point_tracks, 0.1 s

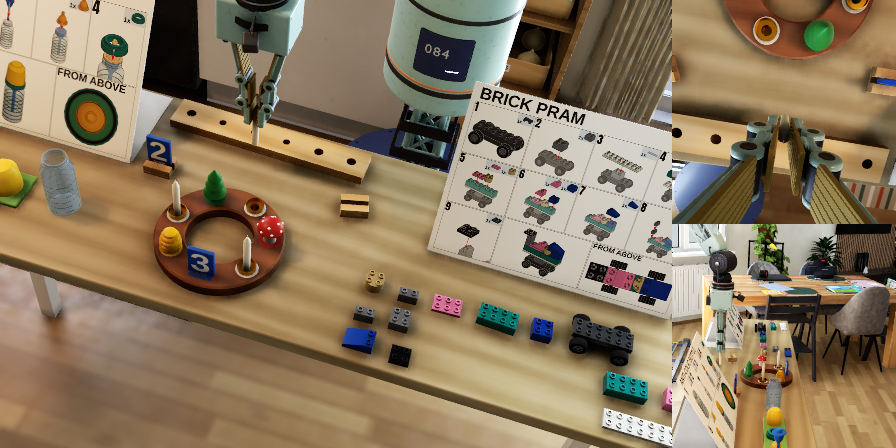R -136 -195 1446, -10 64 76, -96 -27 10, 11. Camera 1123, 10 -64 -76
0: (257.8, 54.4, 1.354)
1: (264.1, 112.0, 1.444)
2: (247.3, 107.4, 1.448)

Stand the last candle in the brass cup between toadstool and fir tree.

0: (257.7, 75.2, 1.324)
1: (263.4, 132.9, 1.413)
2: (247.7, 128.6, 1.416)
